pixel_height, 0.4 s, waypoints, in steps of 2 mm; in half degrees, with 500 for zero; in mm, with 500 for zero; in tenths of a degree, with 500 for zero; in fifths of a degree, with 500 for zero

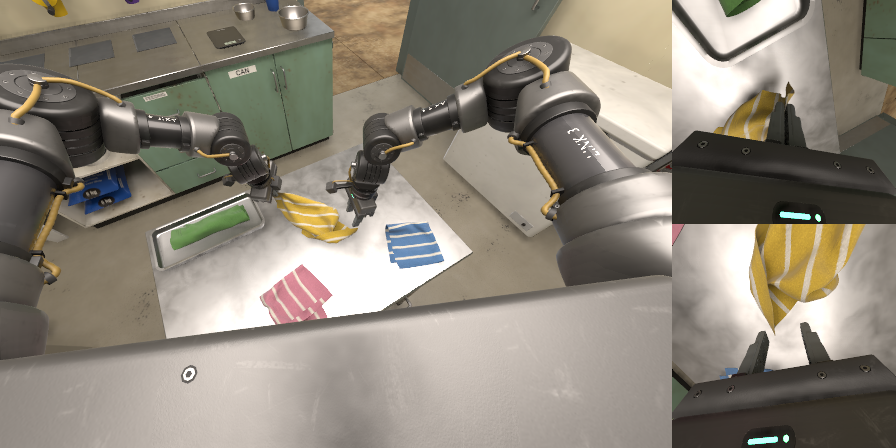R 56 619 385, -14 99 -2, -30 -2 95, 45. L -193 603 463, 5 94 34, 12 -34 93, 2. Base. Head -7 60. Camera 1535, 1 87 50, 100 -1 0

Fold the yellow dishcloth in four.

R351215459 L273191466500500500499 B500500500
